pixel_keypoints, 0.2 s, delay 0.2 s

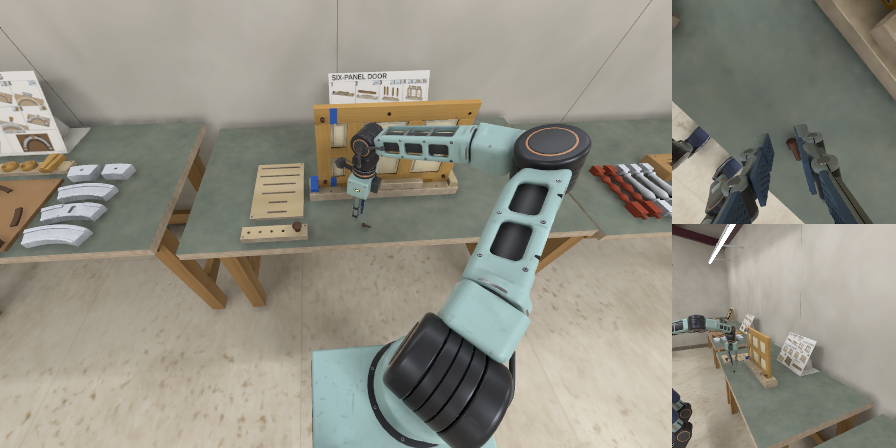R 73 -39 859, -2 58 81, 40 -74 54, 26. Base. Camera 729, 0 -61 -79

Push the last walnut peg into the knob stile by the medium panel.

R528449518523495514526480515 B500500500
